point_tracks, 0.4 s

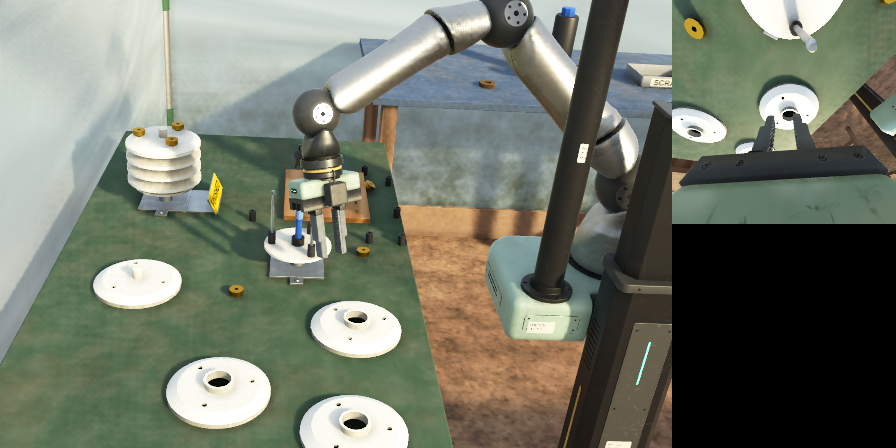R -8 40 1314, 11 97 21, 85 -20 49, 26. Base. Camera 774, 6 -88 -47
0: (322.3, 175.6, 1.288)
1: (318.4, 250.1, 1.302)
2: (341.8, 244.2, 1.325)
base: (0.000, 0.000, 0.000)

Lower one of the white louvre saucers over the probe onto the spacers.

0: (359.9, 222.3, 1.231)
1: (344.8, 292.9, 1.272)
2: (365.6, 283.9, 1.299)
